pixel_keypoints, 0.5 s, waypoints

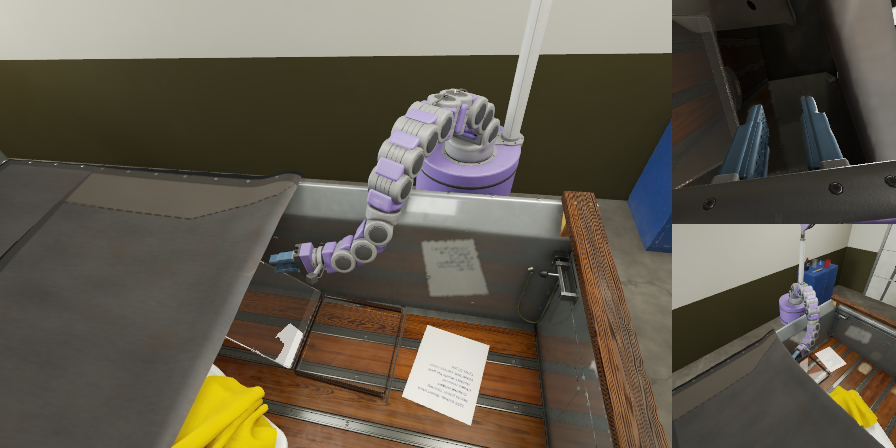R -177 119 1182, -96 13 26, -28 -71 -64, 31. Base. Camera 1309, -11 -70 -71

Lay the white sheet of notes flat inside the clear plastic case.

R528576488494594499487572501 B500500500
